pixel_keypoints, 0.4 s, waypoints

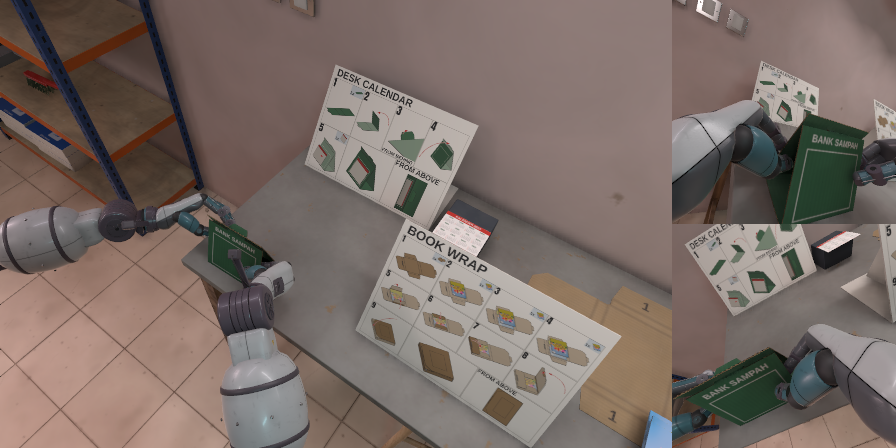R -189 107 1030, -56 -6 82, 82 -12 56, 0, tips 21 44 153, 25 73 155, 9 56 80. L -274 20 1111, 80 57 21, -52 82 -25, 0, tips 23 -49 153, 30 -67 154, 6 -67 154. Base. Camera 958, 3 -61 -79

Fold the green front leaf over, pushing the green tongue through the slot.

R447582496417571495428568498t500497501i499504499m500500510 L350471504388519503395505505t500492498i500505498m500507497 B500500500
